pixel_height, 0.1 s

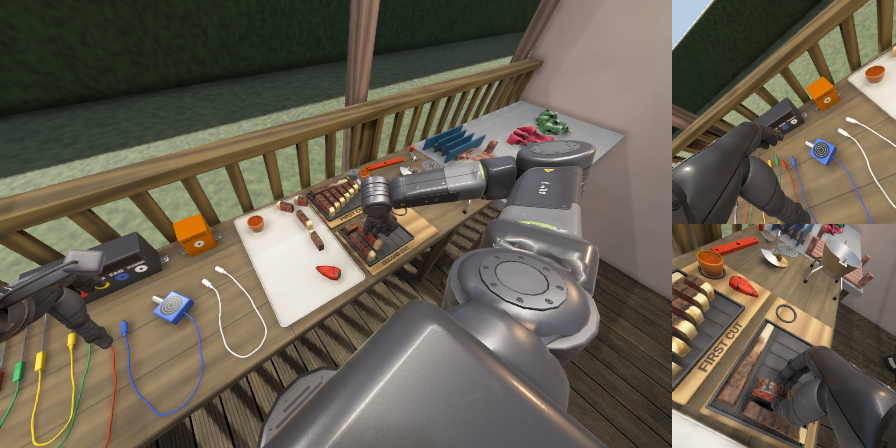R 122 544 443, -28 96 1, 82 24 52, 11, tips 16 33 124, 24 59 126, 6 59 126, -10 43 56, -22 42 51. L -374 377 132, 0 100 0, 65 0 -76, 96, tips 15 12 123, 21 -106 124, 4 -106 125, -13 -107 122, -28 -104 102. Base. Head -41 47. Camera 612, 2 76 65, 100 -3 0

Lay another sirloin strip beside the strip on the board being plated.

R368234053501502500489t500514496i499492498m500493497r500500500l501499500 L098309235t500500500 B500500500 E501500
